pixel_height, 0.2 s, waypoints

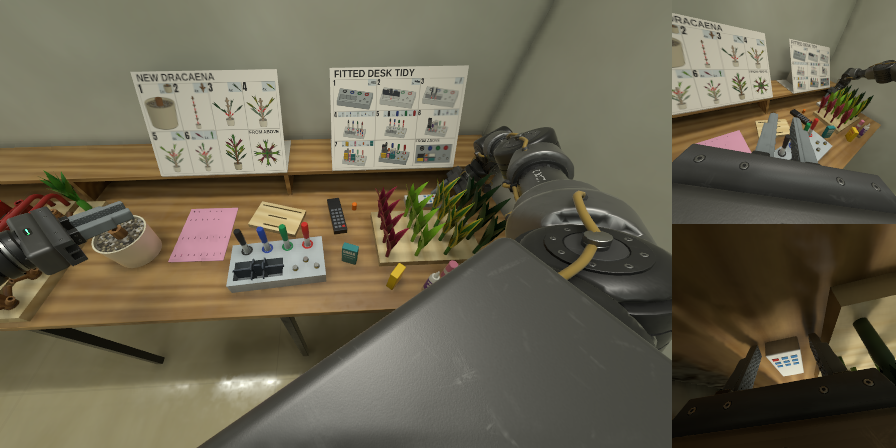R 377 640 615, -55 83 -3, 5 0 -100, 67. L -395 331 287, 60 21 77, 79 0 -61, 19. Base. Head -32 52. Camera 658, 0 79 62, 100 0 0

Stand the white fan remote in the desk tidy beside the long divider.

R437198019500500500460 L119212327499500500500 B500500500
